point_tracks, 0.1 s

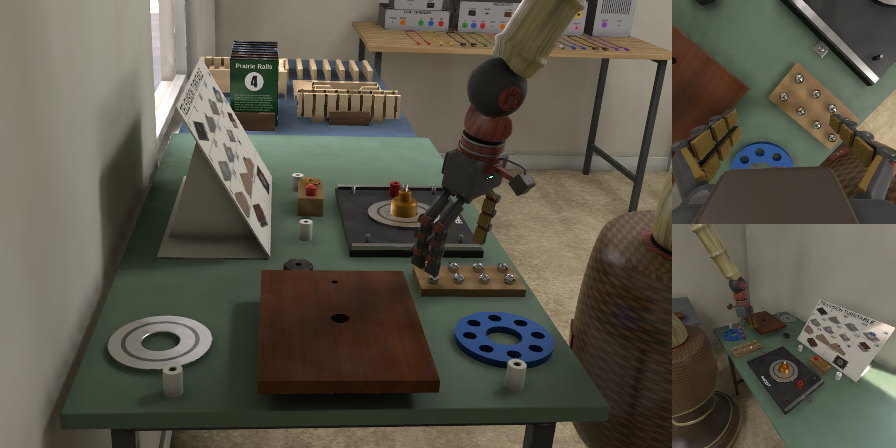R 181 50 1213, -15 86 49, 68 -27 68, 132. Base. Camera 577, 4 -92 -38
0: (469.4, 187.0, 1.154)
1: (421.9, 270.1, 1.161)
2: (478.5, 241.0, 1.265)
base: (0.000, 0.000, 0.000)

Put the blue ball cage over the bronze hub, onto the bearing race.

0: (488.1, 206.4, 1.108)
1: (436.0, 291.4, 1.115)
2: (494.9, 261.3, 1.218)
